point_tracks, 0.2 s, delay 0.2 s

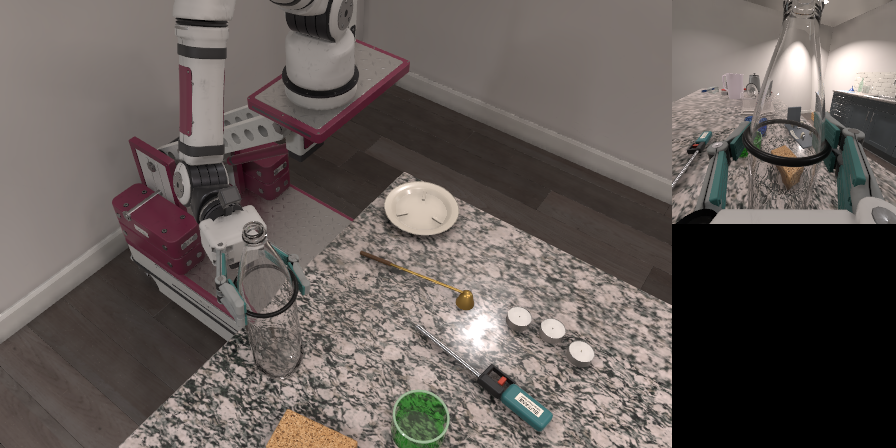R -85 94 808, 50 64 -58, -86 32 -38, 79. Camera 1752, 0 -68 -74
0: (233.0, 234.7, 0.878)
1: (303.4, 281.0, 0.828)
2: (234.8, 308.8, 0.789)

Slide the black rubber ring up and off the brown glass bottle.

0: (232.0, 235.7, 0.880)
1: (300.2, 282.4, 0.827)
2: (235.9, 309.5, 0.793)
